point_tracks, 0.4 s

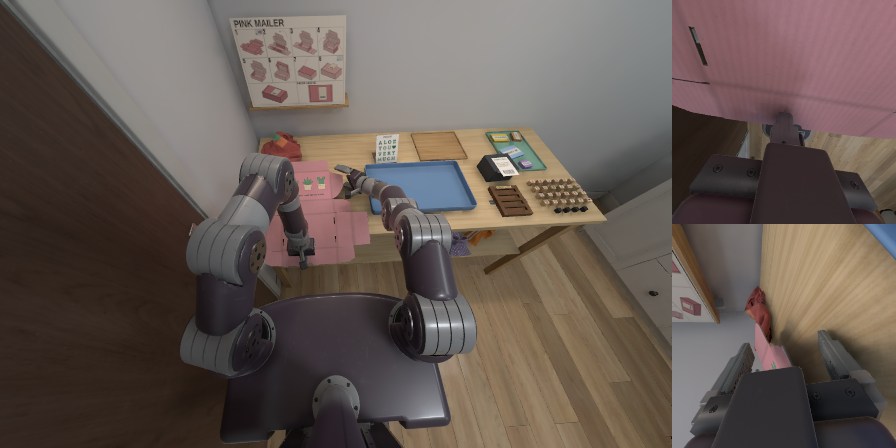R 29 -217 1018, -63 -39 67, 38 60 71, 92. L -124 137 884, 0 56 83, 100 -3 2, 0. Base. Camera 1619, 0 -52 -85
0: (360.0, 182.3, 0.937)
1: (336.6, 165.7, 0.978)
2: (345.6, 184.2, 1.057)
10: (299.5, 242.9, 0.784)
11: (306.1, 257.5, 0.884)
12: (301.0, 257.7, 0.883)
base: (0.000, 0.000, 0.000)

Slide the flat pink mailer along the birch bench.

0: (352.8, 181.8, 0.933)
1: (329.7, 165.1, 0.974)
2: (339.2, 183.7, 1.053)
10: (299.4, 242.9, 0.784)
11: (306.0, 257.6, 0.884)
12: (300.9, 257.7, 0.884)
